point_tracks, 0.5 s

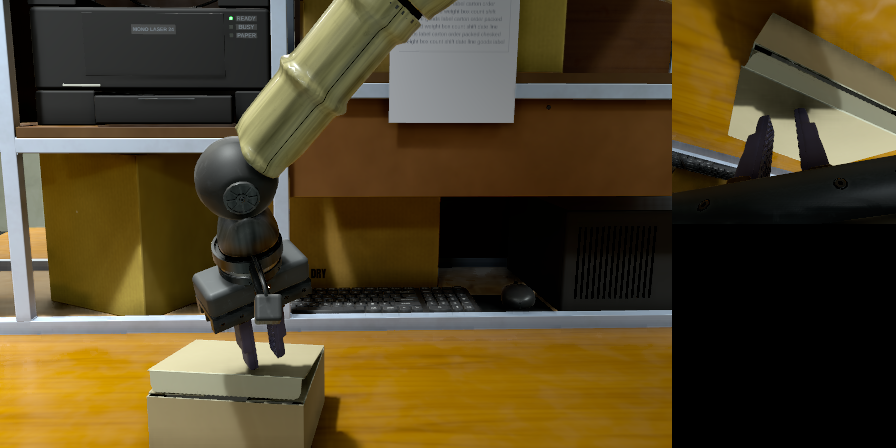R -81 141 710, 4 82 57, -85 33 -41, 22. Camera 388, 0 -98 -18
0: (249.5, 265.2, 0.642)
1: (279.2, 341.7, 0.719)
2: (245.4, 357.1, 0.702)

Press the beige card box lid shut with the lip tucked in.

0: (249.1, 275.7, 0.640)
1: (278.5, 351.3, 0.717)
2: (244.7, 367.0, 0.700)
